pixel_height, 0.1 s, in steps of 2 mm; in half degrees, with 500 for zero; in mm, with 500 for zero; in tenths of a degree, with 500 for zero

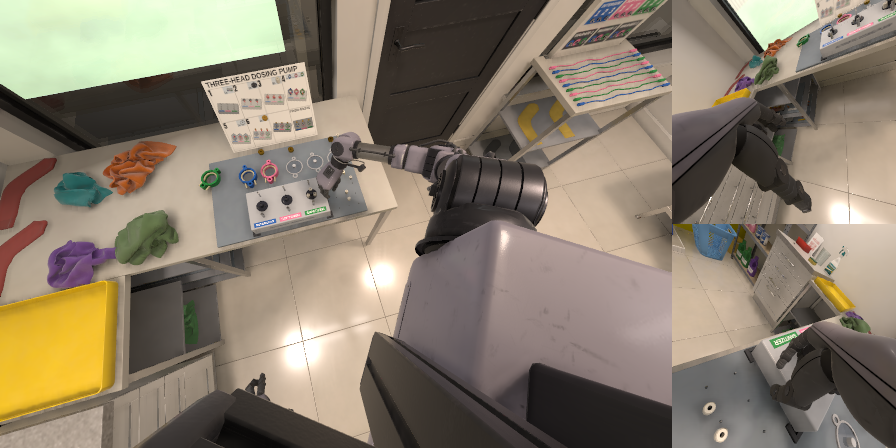R -23 840 416, -2 100 -1, -71 -2 -71, 12, tips 15 27 124, 22 66 125, 5 44 74, -11 40 66, -27 37 59. L -164 710 -249, 0 100 0, 78 0 -63, 96, tips 15 12 123, 26 -105 124, 5 -106 125, -16 -106 122, -40 -102 103. Base. Camera 1732, 0 95 31, 100 0 0

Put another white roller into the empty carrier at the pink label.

R342193434501500499500t500500500i500500500m500500500r500500500l500500500 L273396511500500500500 B500500500
